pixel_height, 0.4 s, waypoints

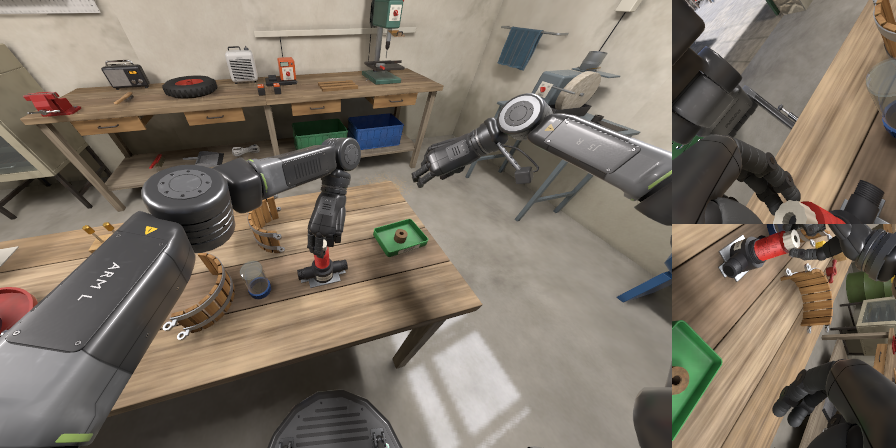R 259 347 509, 4 84 55, -97 15 -17, 50, tips 15 14 124, 24 79 125, 6 79 125, -10 40 66, -22 39 60. L -35 440 357, 0 100 0, 28 0 96, 29, tips 16 -23 124, 25 -67 126, 6 -67 126, -10 -43 56, -22 -42 51. Base. Head -4 42. Camera 585, 0 72 70, 100 0 0

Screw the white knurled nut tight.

R431178238500500500501t500500500i500500500m500500500r500500500l500501500 L320243144501390501507t499502500i499494500m500495500r500502508l501502506 B500500500
